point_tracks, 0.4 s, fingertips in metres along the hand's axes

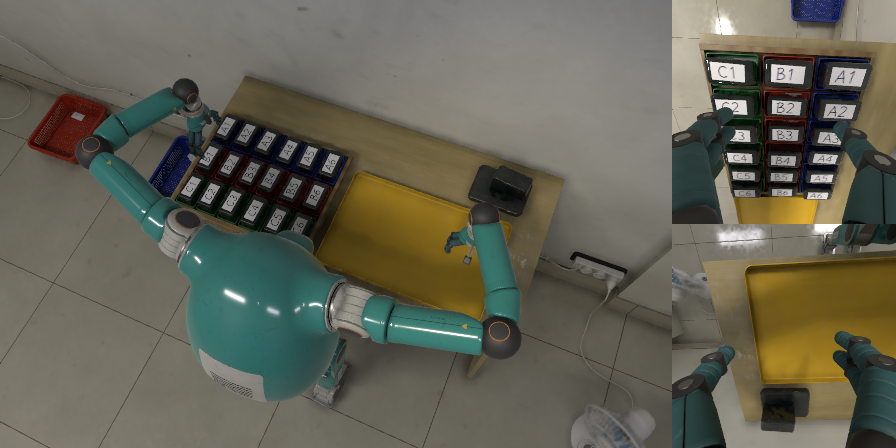R 375 83 1638, 8 43 90, -91 -33 24, 111, tips 0 -65 145, 12 63 147, -12 64 146. L -401 -271 1863, 8 42 90, 41 -84 35, 111, tips 0 65 145, 12 -64 147, -12 -63 147. Base. Camera 1753, -6 -42 -90
0: (476.6, 235.4, 1.530)
1: (493.8, 261.4, 1.623)
2: (447.9, 245.1, 1.653)
3 thumb: (0.000, -0.065, 0.145)
4 index: (0.012, 0.063, 0.147)
5 middle: (-0.012, 0.064, 0.146)
10: (196.4, 114.4, 1.755)
11: (217.6, 120.6, 1.886)
12: (197.1, 153.5, 1.840)
13 thumb: (0.000, 0.065, 0.145)
14 index: (0.012, -0.064, 0.147)
15 middle: (-0.012, -0.063, 0.147)
base: (0.000, 0.000, 0.000)

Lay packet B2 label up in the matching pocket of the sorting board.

0: (476.6, 235.3, 1.530)
1: (493.8, 261.3, 1.623)
2: (447.9, 245.0, 1.654)
3 thumb: (0.000, -0.065, 0.146)
10: (178.0, 101.1, 1.711)
11: (201.0, 108.6, 1.843)
12: (179.3, 141.9, 1.795)
13 thumb: (0.000, 0.066, 0.146)
15 middle: (-0.012, -0.064, 0.147)
